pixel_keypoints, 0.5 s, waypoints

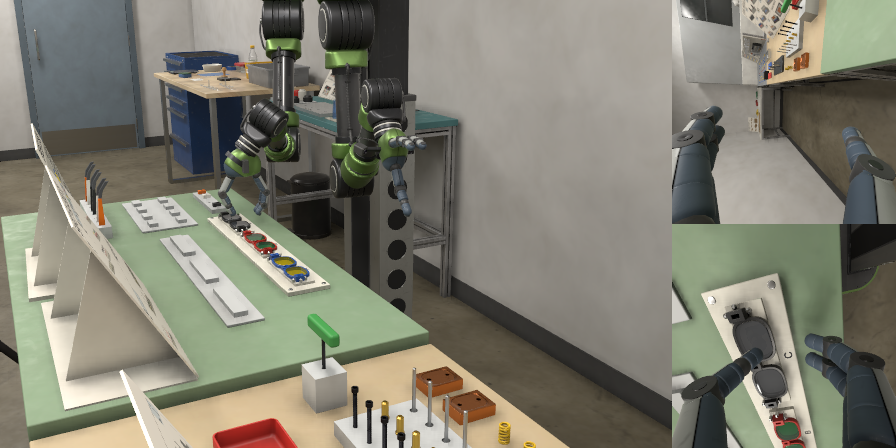R -227 -37 1837, 2 96 29, 95 -10 28, 46, tips 0 -32 145, 12 31 147, -12 31 147. L 146 -90 1435, 24 57 -79, -6 82 57, 126, tips 0 75 145, 12 -74 147, -12 -74 147. Base. Camera 1429, -2 -95 -30

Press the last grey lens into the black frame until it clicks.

R406417509394488508423484509t500499500i500500500m500500500 L555386500569476500578381500i500500500m500500500 B500500500
